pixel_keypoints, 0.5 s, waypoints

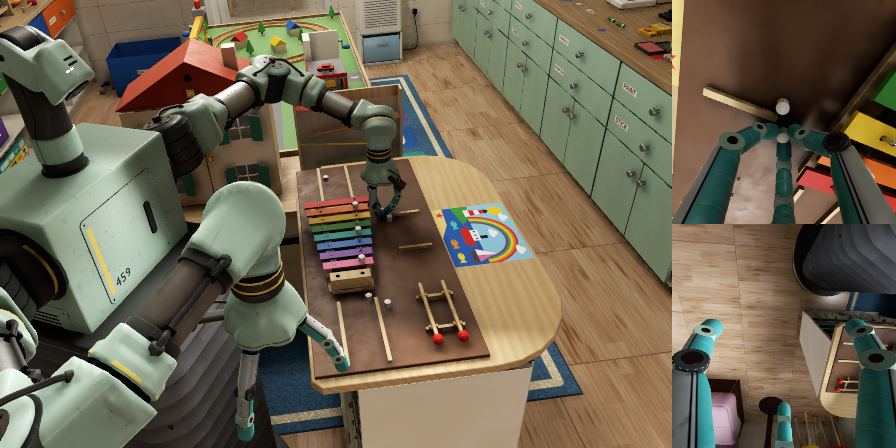R -74 187 713, 7 81 59, 35 -57 74, 142, tips 0 -82 147, 71 41 147, -71 41 147. L 116 -40 1465, 7 80 59, -51 54 -67, 11, tips 0 13 147, 13 -8 147, -11 -6 148. Base. Camera 863, -7 -81 -59

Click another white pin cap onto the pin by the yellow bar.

R426619500410803500466653500 L542415500542478503545473498t500486492i482510489m518510487 B500500500
